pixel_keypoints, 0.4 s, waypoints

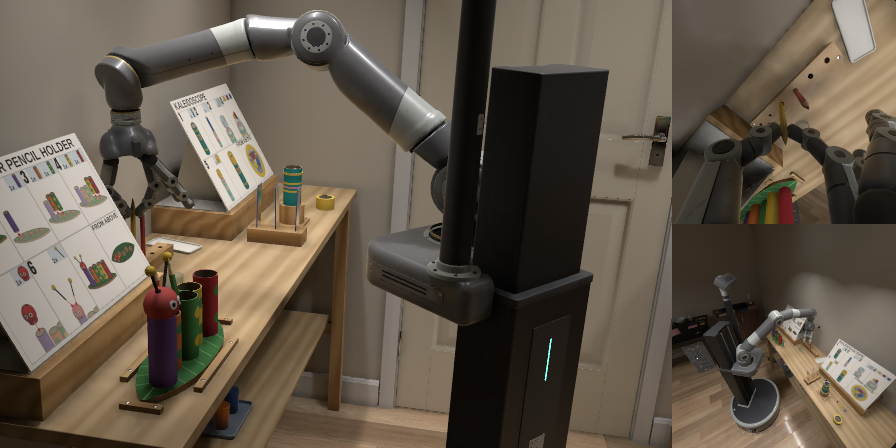R -422 -34 1583, -1 95 31, 85 -16 50, 5, tips 0 -15 176, 30 110 168, 0 13 178, -30 110 168. Base. Camera 612, 4 -95 -29

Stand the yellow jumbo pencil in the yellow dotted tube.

R295344462298435460306432459t500508497i500487507m500488495r500489507 B500500500
